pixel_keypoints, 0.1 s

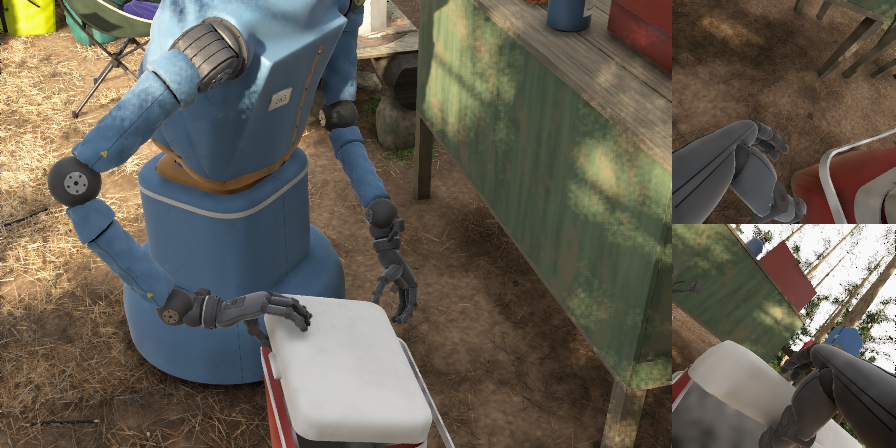R -93 207 1675, 73 63 27, 68 -62 -40, 81, tips 17 -3 123, 28 94 125, 6 95 125, -17 95 121. L 122 192 1964, -38 85 -37, -76 -51 -40, 65, tips 17 -6 123, 27 -87 125, 6 -88 125, -16 -88 121. Camera 1458, -2 -84 -54

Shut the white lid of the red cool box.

R398628511435698510462656508t500503500i500499500m500500500r500500500 L573565505546618499567645500t500500500i500501499m500500500r500500500
